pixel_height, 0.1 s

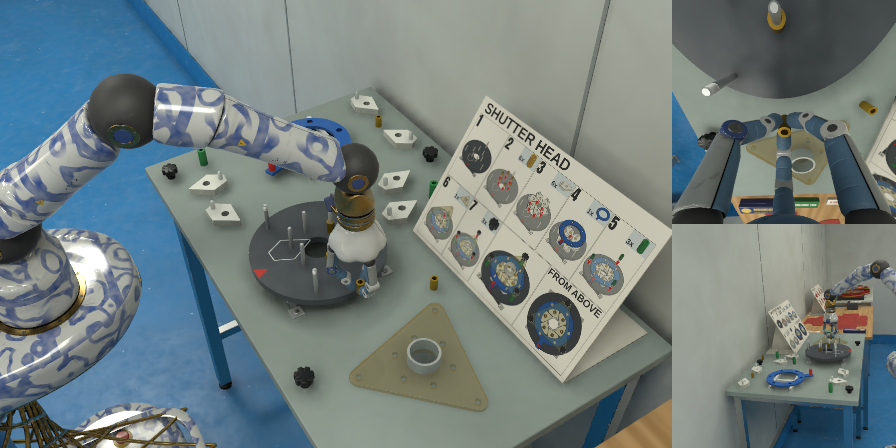R 1 911 812, 1 100 0, 100 -1 -4, 9, tips 0 -11 146, 11 6 146, -13 7 146. Base. Camera 994, -3 69 73, 100 4 0

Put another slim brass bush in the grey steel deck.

R352247123500500500491t500508496i490494494m511494494 B500500500
